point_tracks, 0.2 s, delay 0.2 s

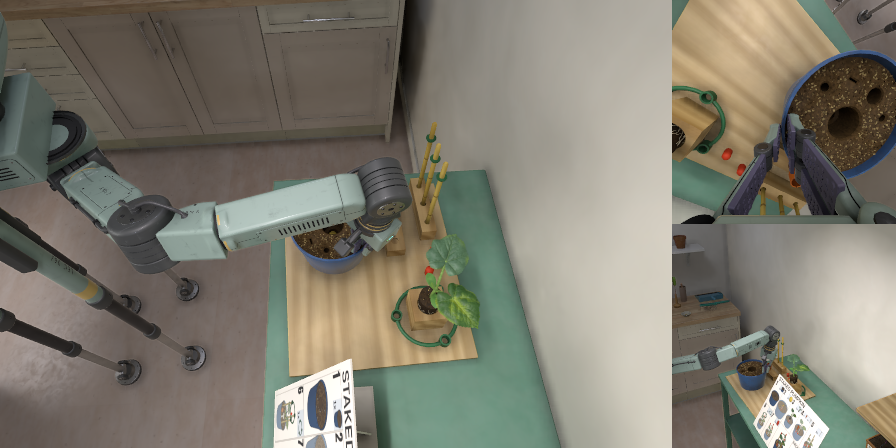R 56 44 834, -6 39 92, -70 -67 24, 8. Base. Camera 881, -4 -50 -87
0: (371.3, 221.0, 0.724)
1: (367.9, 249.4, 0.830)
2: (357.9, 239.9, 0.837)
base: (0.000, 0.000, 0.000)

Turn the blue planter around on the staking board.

0: (367.7, 223.8, 0.722)
1: (363.8, 251.6, 0.829)
2: (355.8, 242.2, 0.836)
